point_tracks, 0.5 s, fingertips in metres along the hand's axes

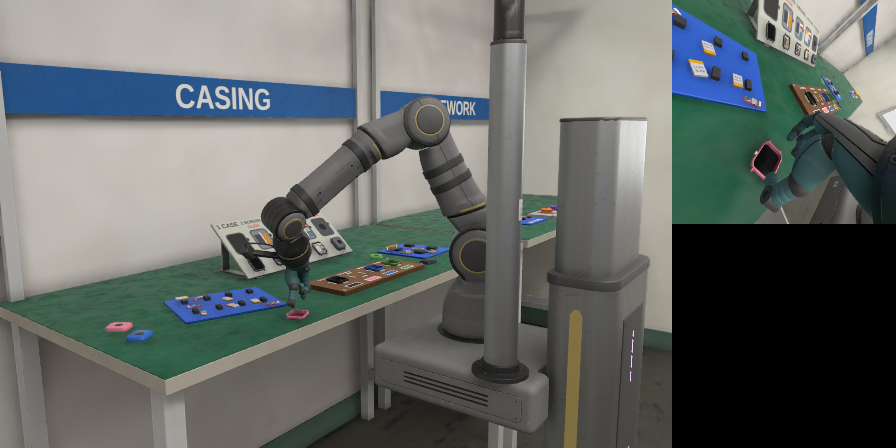R -75 160 1161, 2 99 16, 25 -16 96, 34, tips 13 7 92, 13 71 93, 5 37 62. Base. Camera 364, -2 -99 -15
0: (295.7, 244.0, 1.142)
1: (293.2, 306.7, 1.135)
2: (301.6, 298.9, 1.187)
3 thumb: (0.013, 0.007, 0.092)
4 index: (0.013, 0.071, 0.093)
5 middle: (0.005, 0.037, 0.062)
base: (0.000, 0.000, 0.000)

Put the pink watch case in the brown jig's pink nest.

0: (295.6, 256.9, 1.147)
1: (293.1, 319.5, 1.140)
2: (301.5, 311.3, 1.191)
3 thumb: (0.013, 0.007, 0.093)
4 index: (0.013, 0.072, 0.093)
5 middle: (0.005, 0.037, 0.061)
